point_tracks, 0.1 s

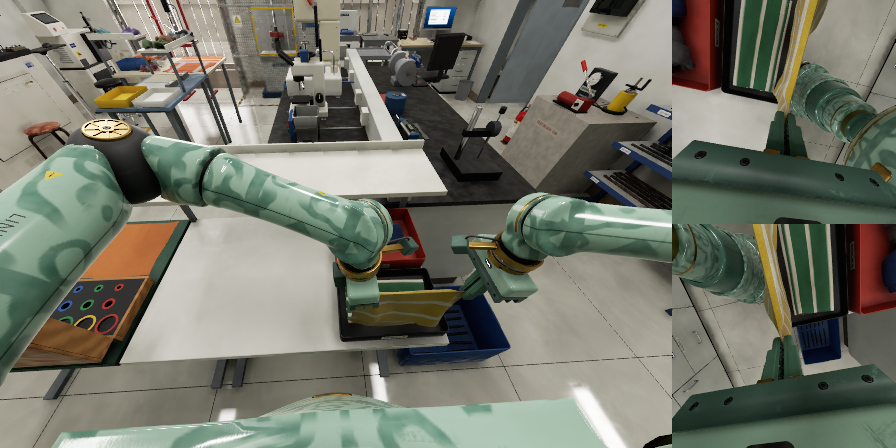R 272 140 462, -10 68 73, -5 -74 67, 3. L 50 146 454, 10 66 74, 5 74 -67, 3. Base. Head -3 48. Camera 691, 0 -67 -74
0: (505.6, 258.1, 0.374)
1: (469.7, 296.1, 0.454)
2: (464.7, 285.6, 0.469)
10: (358.5, 263.7, 0.365)
11: (360.5, 300.6, 0.446)
12: (359.0, 289.7, 0.462)
base: (0.000, 0.000, 0.000)
head: (-0.051, 0.836)

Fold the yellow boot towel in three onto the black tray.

0: (502.4, 261.8, 0.381)
1: (467.9, 299.1, 0.460)
2: (462.5, 287.6, 0.478)
10: (357.5, 267.4, 0.372)
11: (359.8, 303.7, 0.453)
12: (358.2, 291.5, 0.470)
head: (-0.054, 0.838)
